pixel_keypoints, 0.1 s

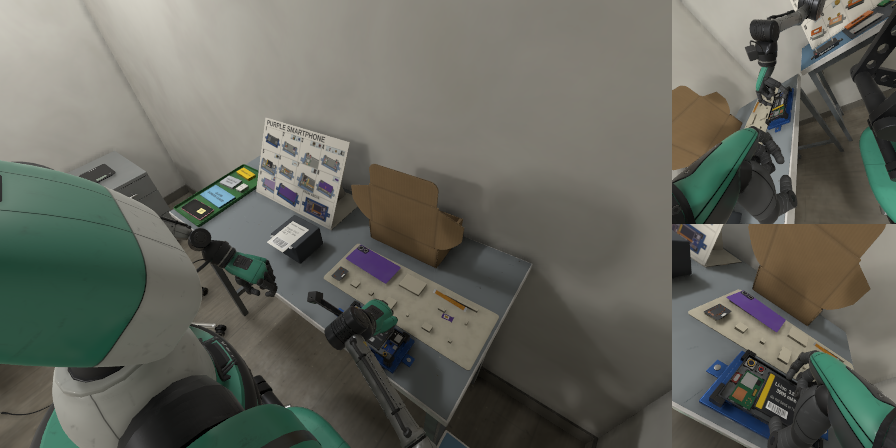R 85 256 782, 5 69 73, 66 -57 49, 37, tips 15 11 114, 15 82 115, 6 44 67, -10 41 60, -22 41 54. L -191 191 855, 27 73 63, -92 1 38, 8, tips 17 -31 106, 18 -63 107, 6 -44 74, -10 -40 66, -21 -39 60. Base. Camera 760, -14 -73 -67

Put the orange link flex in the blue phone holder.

R535618498526669496542640501t500500499i500500500m500500505r500500502l501499503 L409561500423604502434605498t500500501i500500500m500500500r500500500l501500500 B500500500
